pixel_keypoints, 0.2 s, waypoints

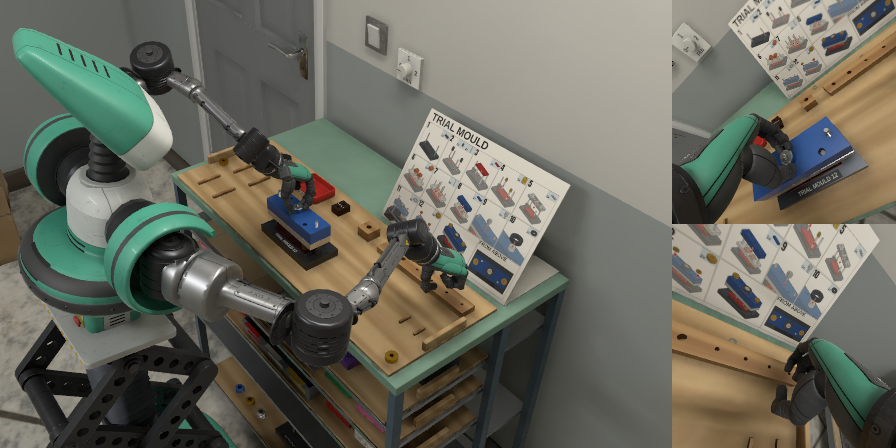R 228 140 1563, -1 79 61, 92 -23 31, 11, tips 17 28 106, 17 65 107, 6 43 74, -10 40 66, -22 39 59. L -89 -42 1701, 0 80 60, -80 36 -49, 19, tips 15 -29 125, 24 -63 125, 6 -63 125, -10 -43 55, -22 -42 51. Base. Camera 1121, 0 -79 -61

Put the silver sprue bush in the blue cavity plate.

R609531500596599500611591501t500500500i500500500m500500500r500500500l500500500 L460402497452472496469462498t500502500i500499500m500499500r500500500l501500501
